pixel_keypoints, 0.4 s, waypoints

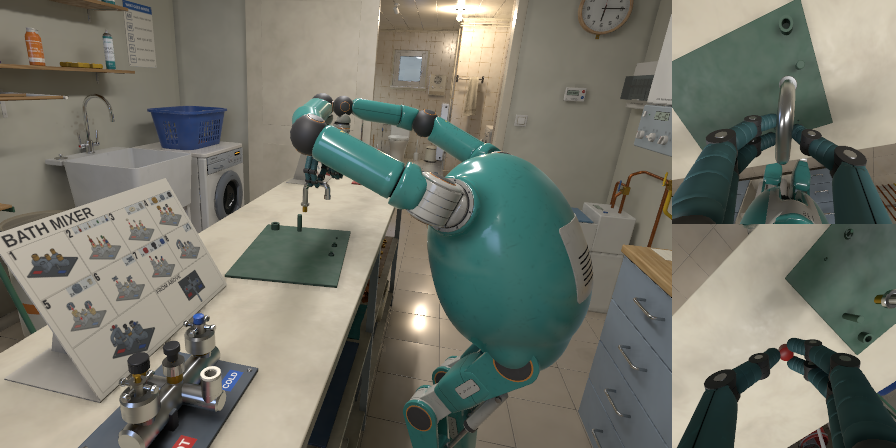R 8 -179 1482, -7 96 26, -76 11 -63, 7, tips 0 -13 145, 12 11 147, -12 11 146. L -61 -134 1312, -8 95 29, 50 -21 84, 12, tips 0 15 145, 12 -13 147, -12 -14 146. Base. Camera 501, 5 -94 -33

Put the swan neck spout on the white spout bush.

R497377507496427505492427510t500508496i500494498m500494498 L514387454513446451507447462t500478489i500519492m500517493 B500500500
